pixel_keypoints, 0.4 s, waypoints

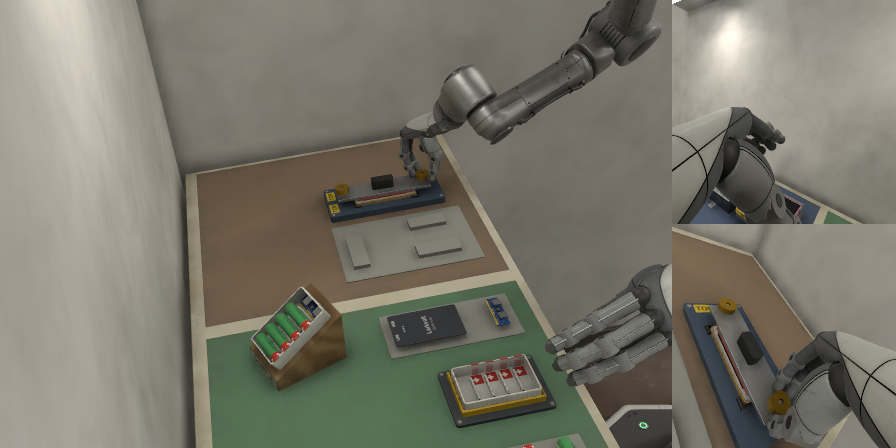R 171 -105 1657, 11 81 58, -67 -37 64, 26, tips 15 26 134, 26 68 136, 7 69 136, -11 47 60. L 245 111 843, -74 47 49, 47 -18 87, 104, tips 9 10 133, 25 -112 135, 7 -113 135, -11 -113 131. Base. Camera 944, -10 -81 -58

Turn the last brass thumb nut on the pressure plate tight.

R581342500596427499574415501t499499500i500509500m499507499r500497510 L847585500750635500724689500 B500500500
